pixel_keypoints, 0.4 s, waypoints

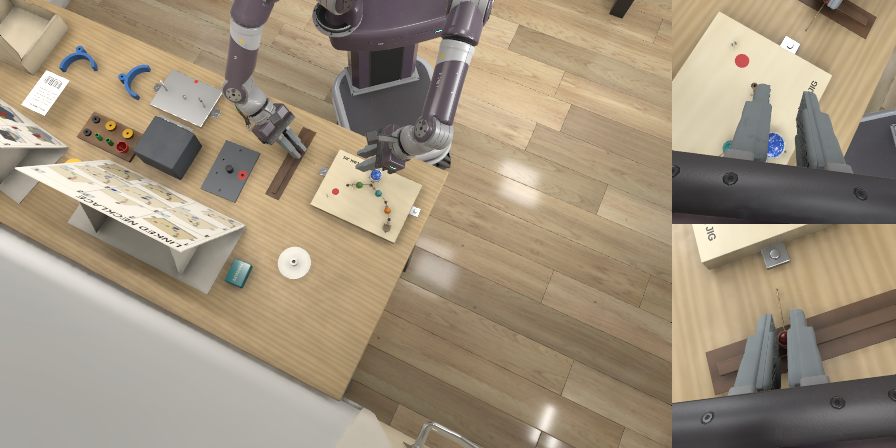R -98 -188 1414, 59 60 54, -59 77 -22, 13. L 66 -151 1313, -60 17 78, 12 -95 30, 25. Base. Camera 2109, -5 -30 -95

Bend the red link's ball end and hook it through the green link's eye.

R430336492463382492458391494 L561383500 B500500500
